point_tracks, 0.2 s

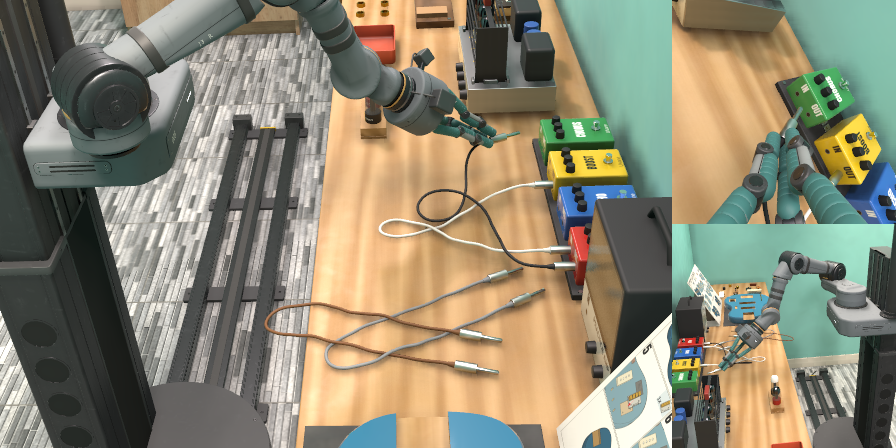R 262 -153 1550, 78 29 56, 53 -79 -32, 8. Base. Camera 884, -6 -80 -59
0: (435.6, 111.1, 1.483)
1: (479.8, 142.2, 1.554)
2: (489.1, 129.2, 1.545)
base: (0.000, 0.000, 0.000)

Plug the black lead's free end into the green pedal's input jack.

0: (436.5, 100.0, 1.517)
1: (484.1, 132.8, 1.577)
2: (491.0, 124.1, 1.569)
